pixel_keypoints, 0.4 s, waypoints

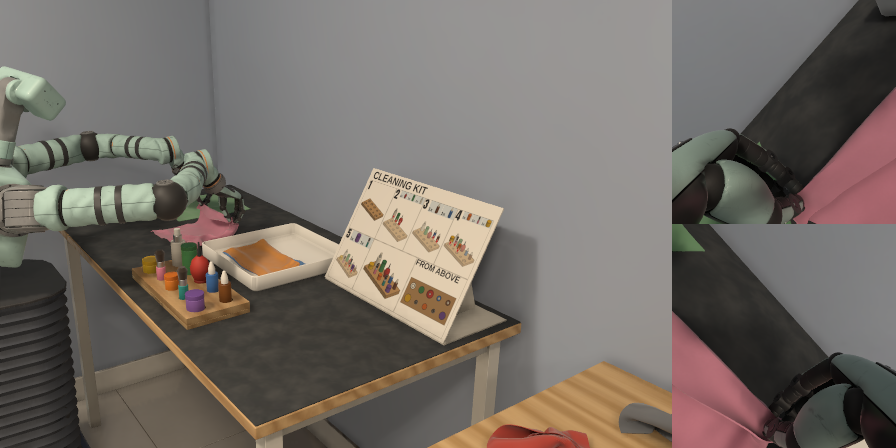R -301 -12 1918, -1 95 31, 82 -17 55, 0, tips 14 36 103, 18 47 105, 3 45 104. L -416 -66 2075, -1 95 31, -82 17 -54, 0, tips 14 -37 103, 19 -47 105, 3 -44 104. Base. Camera 1461, 0 -95 -32

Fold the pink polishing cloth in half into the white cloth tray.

R403449514401509514408506514t500508497i499493497m500496498 L373426513373482513379480513t501493497i499508497m500500500 B500500500
